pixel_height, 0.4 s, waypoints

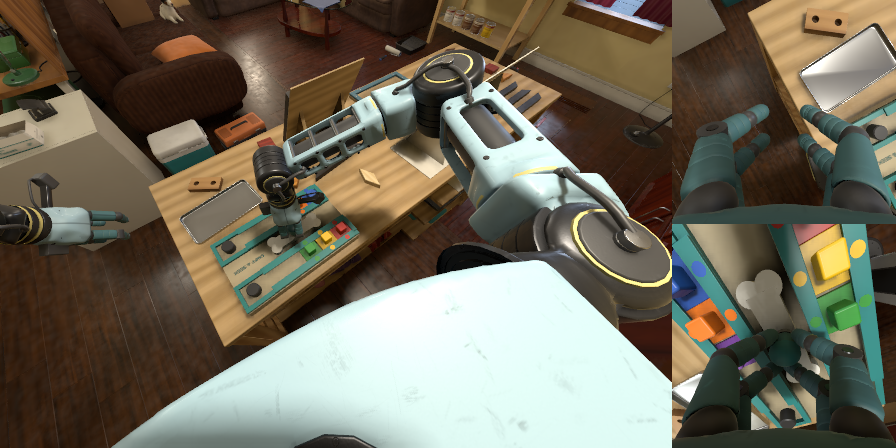R -115 532 282, -1 100 0, 23 1 -97, 12, tips 19 -13 130, 19 15 130, -19 6 129, -19 -7 129. L -491 438 226, -7 90 42, 99 0 17, 32, tips 19 24 131, 19 -23 131, -19 -24 131, -19 24 131. Base. Camera 602, 0 88 48, 100 0 0

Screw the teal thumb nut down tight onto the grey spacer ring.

R293226071499627499488t500510496i500489496m500491496r500511495 L110228165500500500501t500500500i500500500m500499500r500501500 B500500500
